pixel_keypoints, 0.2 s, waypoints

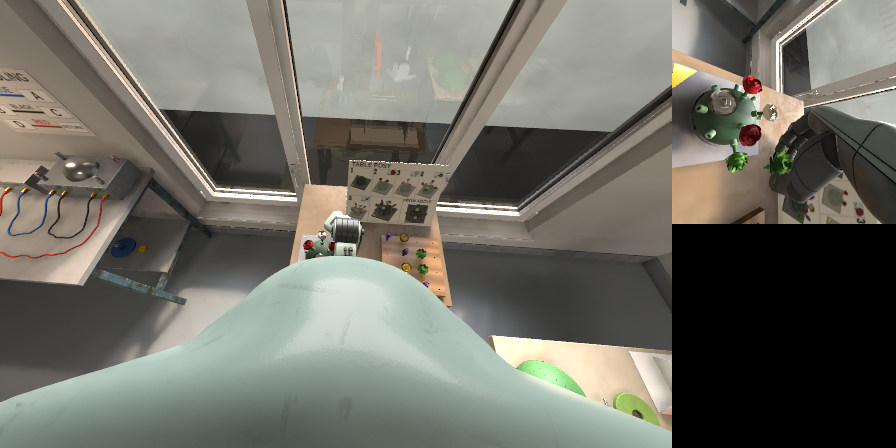R 38 43 863, 44 33 84, -64 -54 55, 32, tips 19 29 148, 31 79 150, 7 80 149, -14 51 67. Base. Camera 943, 0 -49 -87

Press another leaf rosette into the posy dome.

R482494495502514495495505488t504533489i497481494m501485494r500500500
